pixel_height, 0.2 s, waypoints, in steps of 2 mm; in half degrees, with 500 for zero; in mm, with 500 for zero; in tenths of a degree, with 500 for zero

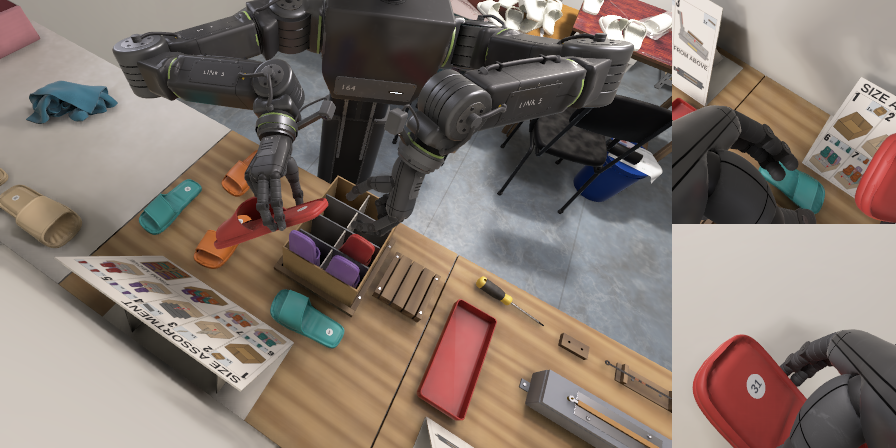R -23 461 290, 30 75 -59, -37 -48 -79, 67, tips 13 1 104, 20 80 106, 6 81 105, -8 35 47, -18 35 43. L 81 451 295, -69 71 16, -31 -48 82, 31, tips 13 -17 105, 20 -61 106, 5 -61 105, -8 -34 55, -18 -32 50. Base. Camera 1690, 9 86 51, 99 -11 0

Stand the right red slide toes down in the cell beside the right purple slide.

R288211614500500500485t500516500i500493501m500491500r500500500l500500500 L347204631512478510501t500500500i500499500r500500500l501500499 B500500500
